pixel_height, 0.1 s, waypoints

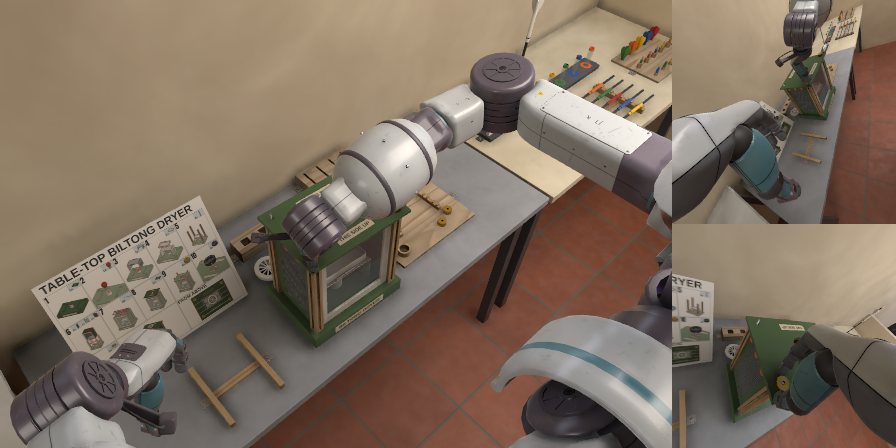R -49 942 742, 1 100 0, 8 0 100, 16, tips 18 32 153, 28 81 155, 9 56 87. L -253 803 372, 0 100 0, -8 0 -100, 77, tips 21 -9 154, 30 -106 155, 6 -107 154. Base. Camera 1241, 0 75 66, 100 0 0

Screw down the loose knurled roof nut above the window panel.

R313253300500499500486t485510500i513491500m500500499 L165392439500499500500t500500500i500499500m500500500 B500500500
